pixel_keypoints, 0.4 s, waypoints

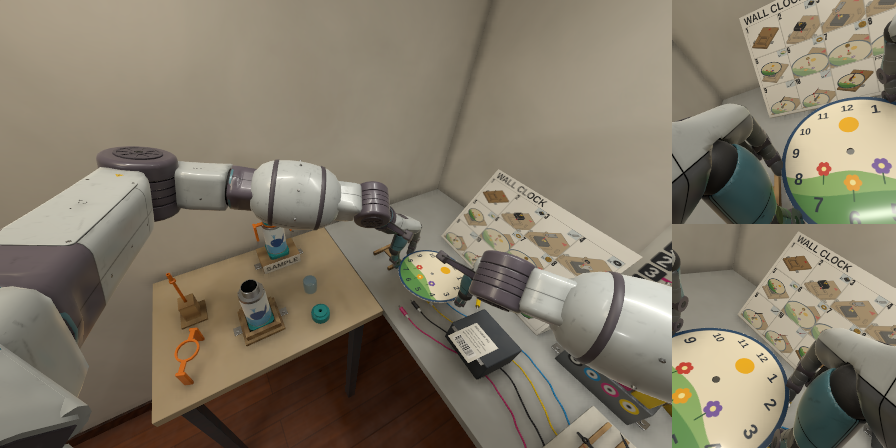R 326 177 682, -9 67 74, 72 -47 51, 18, tips 19 31 152, 22 86 154, 9 54 87. L 195 93 777, 8 81 58, -72 45 -53, 27, tips 22 -25 153, 22 -91 154, 9 -54 93. Base. Camera 719, 0 -75 -66

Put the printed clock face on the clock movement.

R655569490626616486634599494t503496501i500502500m500501500 L572503481565559486572547481t505496500i500502500m499500500 B500500500
